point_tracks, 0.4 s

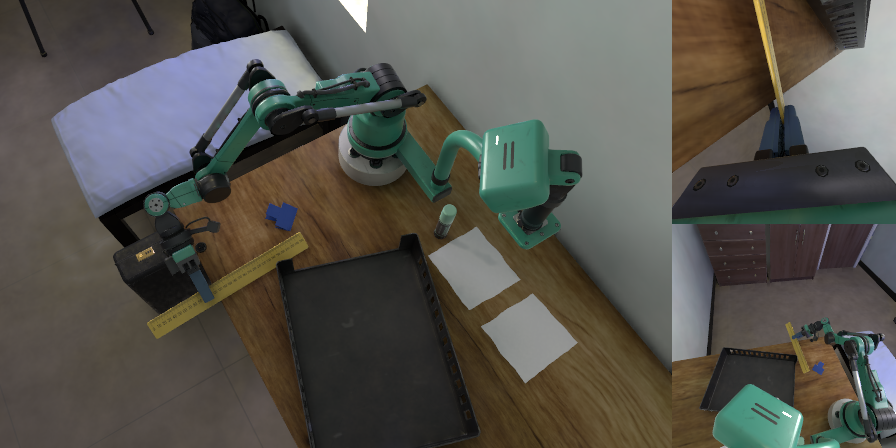R -230 125 964, 43 89 18, 27 6 -96, 2. Camera 938, 0 -43 -91
0: (173.0, 233.6, 0.942)
1: (205.3, 292.0, 0.974)
2: (205.9, 294.4, 0.953)

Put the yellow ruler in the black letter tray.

0: (172.5, 228.1, 0.928)
1: (205.2, 287.6, 0.960)
2: (205.8, 289.7, 0.941)
